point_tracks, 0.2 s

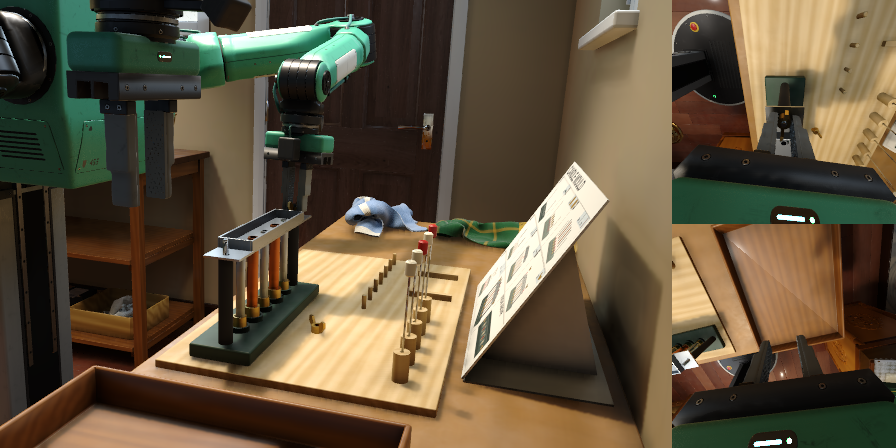R -162 -31 516, -4 97 23, -33 20 -92, 34. L -71 -35 1065, -8 99 15, 90 14 -41, 17. Base. Camera 387, 4 -97 -22
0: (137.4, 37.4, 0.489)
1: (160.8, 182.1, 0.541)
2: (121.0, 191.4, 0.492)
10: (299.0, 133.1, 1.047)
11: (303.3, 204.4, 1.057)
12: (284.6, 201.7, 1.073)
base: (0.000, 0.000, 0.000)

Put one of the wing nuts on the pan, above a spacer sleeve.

0: (137.2, 37.4, 0.489)
1: (160.7, 182.1, 0.541)
2: (120.9, 191.4, 0.492)
10: (298.9, 134.7, 1.048)
11: (298.8, 205.2, 1.061)
12: (288.8, 203.8, 1.070)
